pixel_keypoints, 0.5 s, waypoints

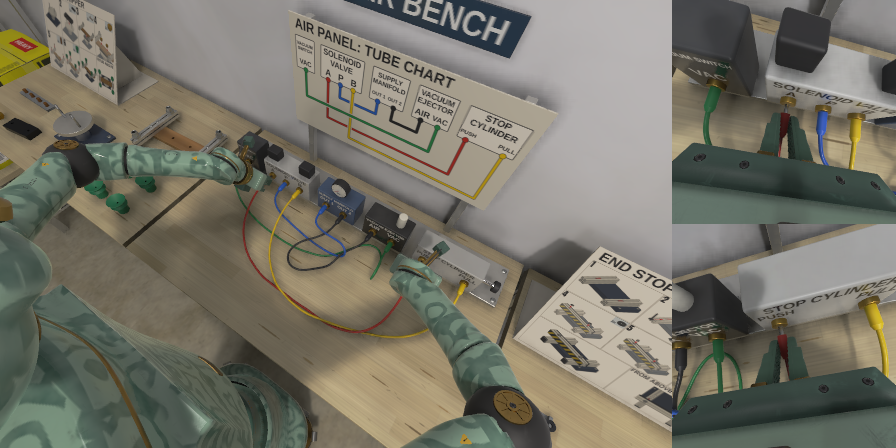R 214 119 827, 29 3 96, 83 49 -27, 12. L -217 -134 964, 27 2 96, 84 48 -25, 12. Base. Camera 811, 4 -53 -85

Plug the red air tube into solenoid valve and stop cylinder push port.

R579569508578557505585564509 L411419508435432508429428505 B500500500
